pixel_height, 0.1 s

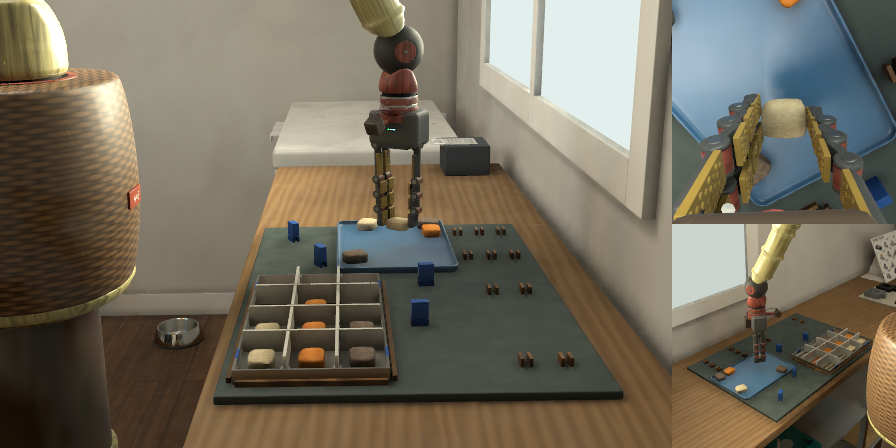R 101 402 1441, 0 100 0, 85 -1 -52, 38. Camera 487, -1 28 96, 100 2 0

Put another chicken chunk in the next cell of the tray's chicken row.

R382217089500518500498
